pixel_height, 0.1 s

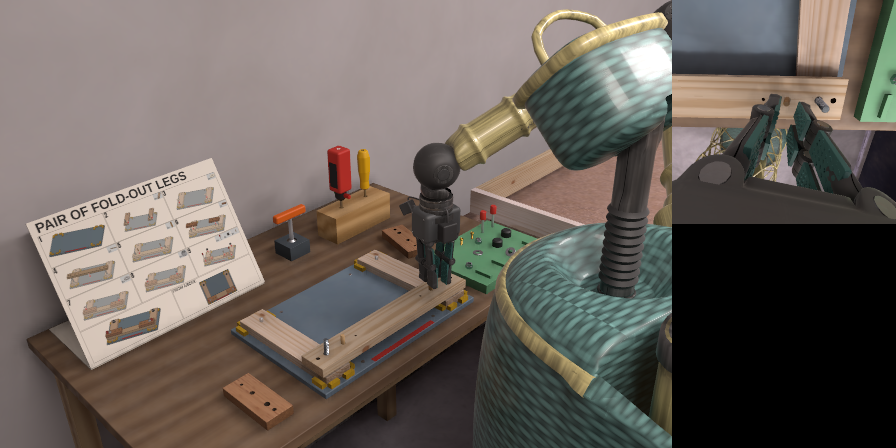R 156 763 1243, 0 100 0, 89 0 46, 19. Camera 862, -2 46 89, 100 5 0

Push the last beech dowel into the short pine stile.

R434275093
